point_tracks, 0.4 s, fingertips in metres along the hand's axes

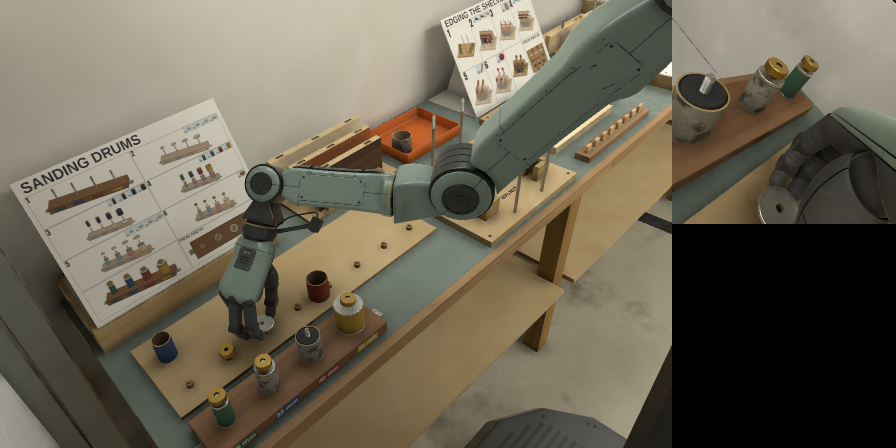R -140 184 1023, 8 78 61, -45 58 -68, 35, tips 19 28 149, 31 82 150, 8 83 150, -13 51 67. Base. Camera 815, -9 -77 -63
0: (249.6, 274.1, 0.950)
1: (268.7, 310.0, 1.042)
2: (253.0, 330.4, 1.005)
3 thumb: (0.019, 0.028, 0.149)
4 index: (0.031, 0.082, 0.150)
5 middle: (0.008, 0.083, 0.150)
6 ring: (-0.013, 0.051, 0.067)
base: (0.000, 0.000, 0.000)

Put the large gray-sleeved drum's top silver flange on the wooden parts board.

0: (250.4, 276.0, 0.951)
1: (267.2, 314.3, 1.039)
2: (255.6, 329.2, 1.011)
3 thumb: (0.020, 0.044, 0.146)
4 index: (0.030, 0.076, 0.148)
5 middle: (0.007, 0.075, 0.148)
